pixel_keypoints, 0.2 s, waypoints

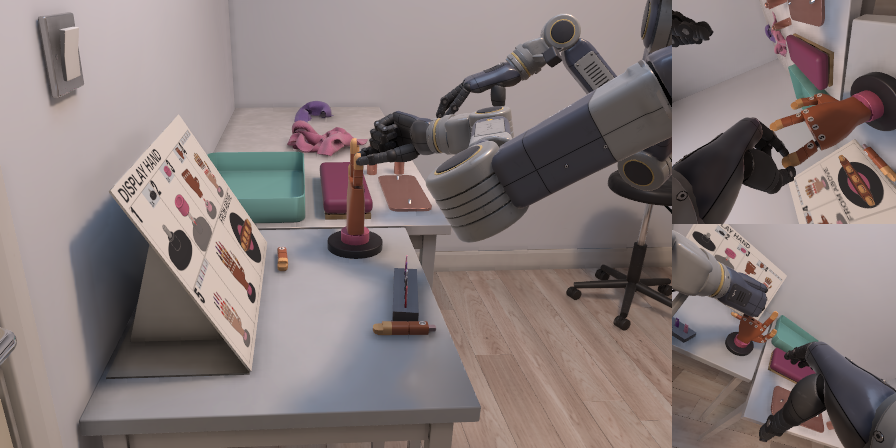R 269 -192 1177, -20 90 39, -98 -22 0, 96, tips 15 -12 123, 21 106 124, 4 106 125, -13 107 122, -28 104 102. L 48 -120 1062, -95 31 6, 8 43 -90, 7, tips 15 -32 124, 16 -63 125, 7 -45 62, -10 -43 56, -22 -42 51. Base. Camera 494, 0 -92 -38

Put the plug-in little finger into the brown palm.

L589365499527401497525392501t500501500i500499500m500500500r500501500l500500500 B500500500
